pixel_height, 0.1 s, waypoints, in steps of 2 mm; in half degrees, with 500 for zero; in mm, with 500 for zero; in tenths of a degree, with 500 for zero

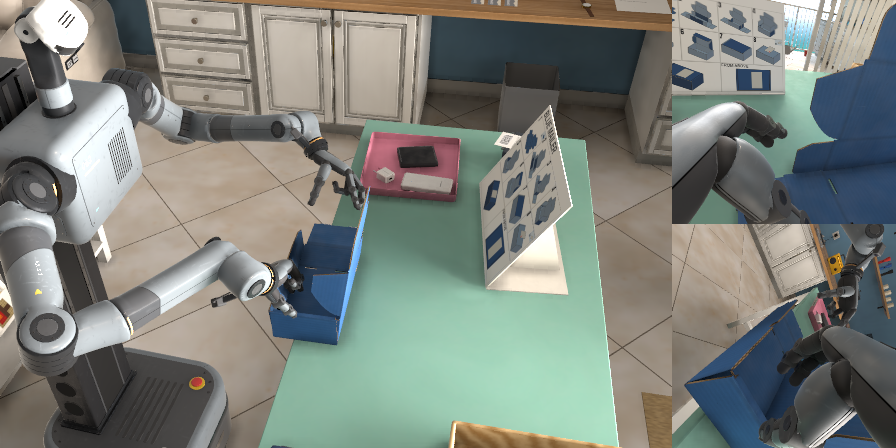R -111 1097 1071, 45 89 3, 3 -5 100, 53, tips 17 14 124, 27 85 125, 6 81 125, -13 42 63. L -21 1086 1396, -9 70 -71, -99 1 13, 96, tips 17 11 122, 29 -103 124, 6 -105 125, -13 -40 66. Base. Camera 1985, -1 64 77, 100 2 0

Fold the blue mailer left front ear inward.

R305288431501516503514t500492500i500504500m500507500r500499503 L335201449500500500499t500500500i500498500m500500500r500500500 B500500500
